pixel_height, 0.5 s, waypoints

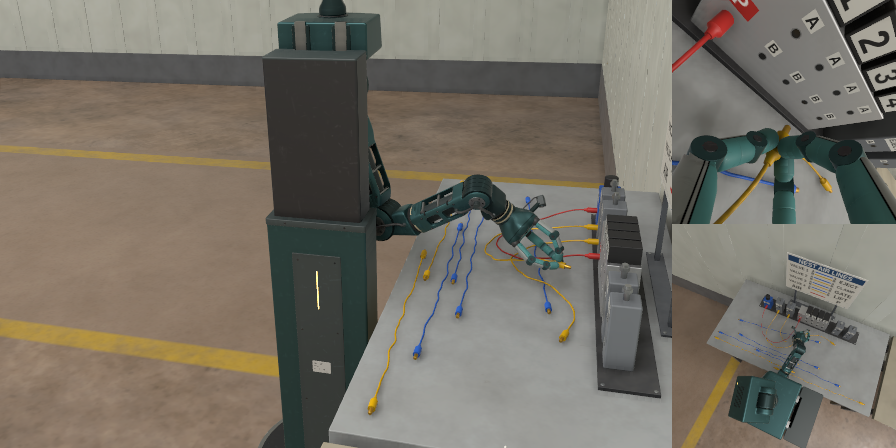R 483 794 1551, 69 52 -50, -30 -43 -85, 5, tips 0 -15 151, 3 2 147, -13 7 152. Base. Camera 874, -1 40 91, 100 4 0

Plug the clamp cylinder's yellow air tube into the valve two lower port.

R575267062499462499495t500513493i494495496m516487489 B500500500
